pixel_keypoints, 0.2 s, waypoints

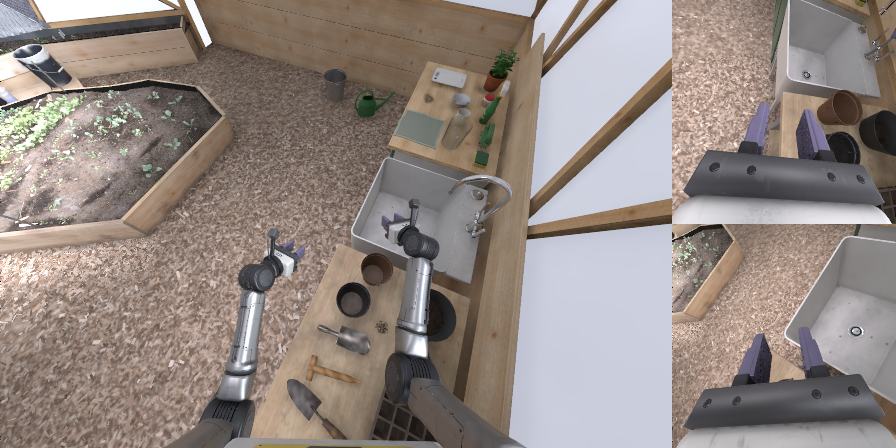R 190 -12 782, -29 -44 85, 96 -18 24, 36. L -135 86 755, 47 -35 81, 86 37 -35, 36. Base. Head 1 64. Camera 1005, 0 -44 -90

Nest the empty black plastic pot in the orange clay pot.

R574527509547504507561498508 L438568509471548505458536506 B500500500 E501499
